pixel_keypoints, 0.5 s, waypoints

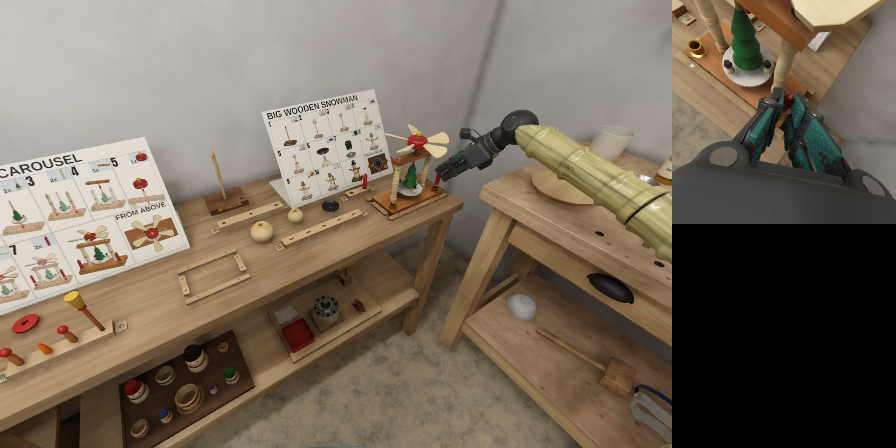R 346 -167 943, -54 35 77, 56 -54 63, 12. Base. Head 0 40. Camera 1397, 0 -76 -64

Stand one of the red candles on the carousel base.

R642392502606423506608420498 B500500500
